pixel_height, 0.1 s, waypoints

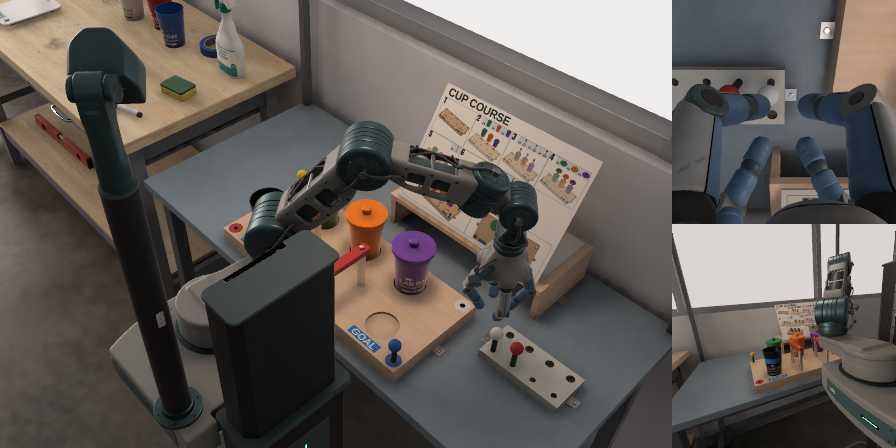R 323 1105 962, 0 100 0, 4 0 100, 41, tips 0 -30 158, 30 0 157, 0 30 157, -30 0 158. Base. Camera 1226, 0 68 74, 100 0 0

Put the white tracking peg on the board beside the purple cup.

R499313105500503500499t500500500i499500500m500500500r501500500 B499500500
